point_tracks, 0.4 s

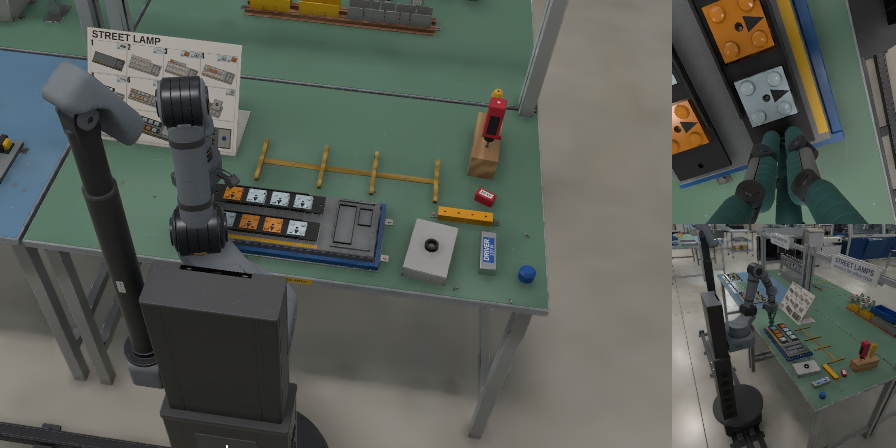R -317 -25 1834, -3 65 76, 26 74 -62, 7. Base. Camera 1453, 3 -65 -76
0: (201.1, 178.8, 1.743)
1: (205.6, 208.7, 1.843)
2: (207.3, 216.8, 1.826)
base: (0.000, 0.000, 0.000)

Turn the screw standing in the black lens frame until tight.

0: (200.8, 178.6, 1.743)
1: (209.1, 210.2, 1.840)
2: (203.2, 215.0, 1.829)
